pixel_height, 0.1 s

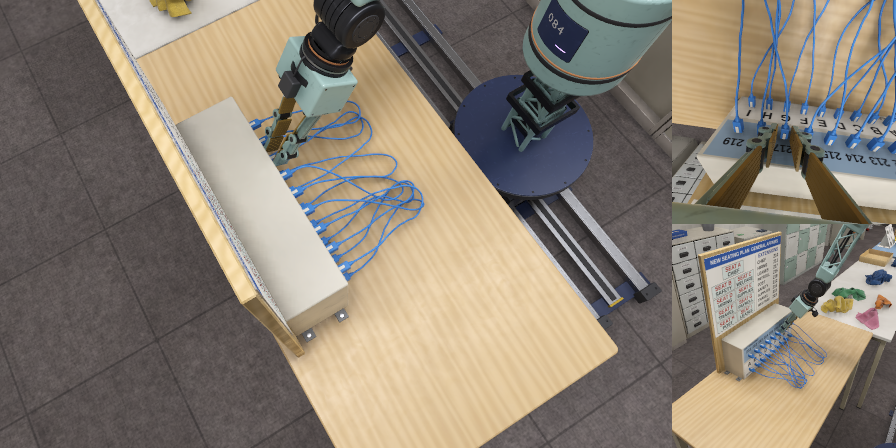R -139 934 494, -43 87 -25, 51 0 -86, 26. Camera 1093, -2 94 33, 100 2 0

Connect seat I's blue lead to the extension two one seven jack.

R279146165500500500500
